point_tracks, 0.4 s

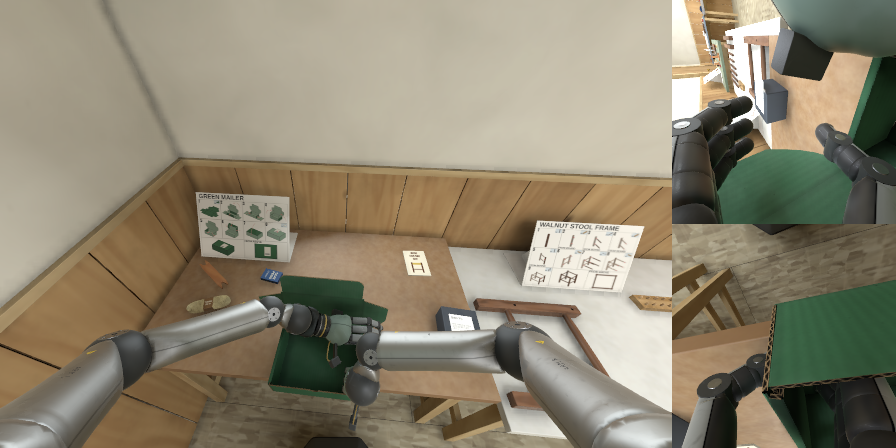R 76 485 722, 7 55 83, -97 -15 19, 4, tips 0 -8 140, 23 11 144, 0 14 146, -23 17 146. L 102 337 698, 88 37 30, -47 57 67, 60, tips 0 40 145, 23 -38 147, 0 -38 147, -23 -37 147. Base. Head 0 43. Camera 1660, 0 -73 -68
0: (360.5, 383.2, 0.622)
1: (363.9, 383.9, 0.719)
2: (356.0, 381.7, 0.724)
3: (0.000, -0.008, 0.140)
4: (0.023, 0.011, 0.144)
5: (0.000, 0.014, 0.146)
6: (-0.023, 0.017, 0.146)
10: (333.7, 328.0, 0.662)
11: (362.2, 341.1, 0.724)
12: (377.7, 334.3, 0.671)
13: (0.000, 0.040, 0.145)
14: (0.023, -0.038, 0.147)
15: (0.000, -0.038, 0.147)
16: (-0.023, -0.037, 0.147)
base: (0.000, 0.000, 0.000)
head: (0.002, 0.749)

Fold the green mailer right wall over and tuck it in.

0: (360.5, 383.6, 0.623)
1: (363.3, 384.2, 0.720)
2: (356.8, 382.3, 0.724)
3: (0.000, 0.009, 0.132)
4: (0.023, -0.001, 0.138)
5: (0.000, 0.000, 0.140)
6: (-0.023, -0.002, 0.139)
10: (331.1, 333.3, 0.689)
11: (358.9, 346.2, 0.750)
12: (373.5, 340.3, 0.696)
16: (-0.023, -0.038, 0.147)
